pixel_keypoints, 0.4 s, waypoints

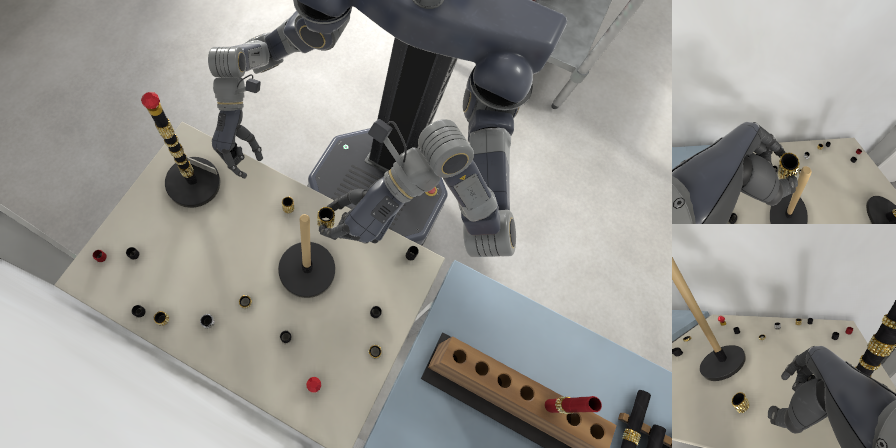R -205 -142 1196, 46 63 62, -60 74 -31, 27, tips 15 18 125, 15 76 126, 7 43 74, -10 40 66, -21 39 59. L -13 -10 877, -64 6 77, 33 -88 35, 14, tips 15 -27 124, 15 -67 125, 7 -45 63, -10 -43 56, -22 -42 51. Base. Camera 1202, 4 -36 -93

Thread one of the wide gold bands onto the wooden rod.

R339296514379339518367364516t500500500m500500500r500500500l500500500 L540482500494483497490498503t501490497i501510498m500500500r500500500l500500500 B500500500
